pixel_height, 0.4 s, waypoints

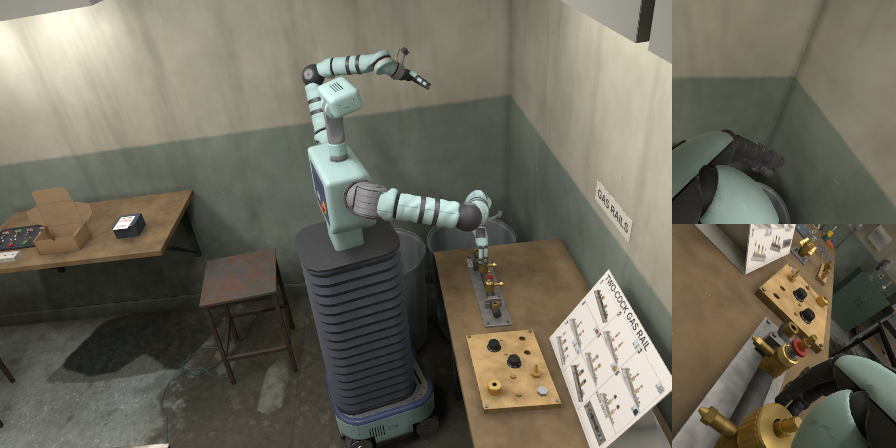R 349 1207 1571, -1 100 0, -19 0 -98, 46, tips 13 10 104, 17 68 105, 3 68 105. L 244 690 2020, 76 53 -37, -20 -36 -91, 81, tips 13 10 103, 18 -89 104, 3 -89 105. Base. Camera 1287, -8 53 85, 99 16 0

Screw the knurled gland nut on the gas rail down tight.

R482257080500452499501t500500500i500500500m500500500 L426084598500500500500 B500500500
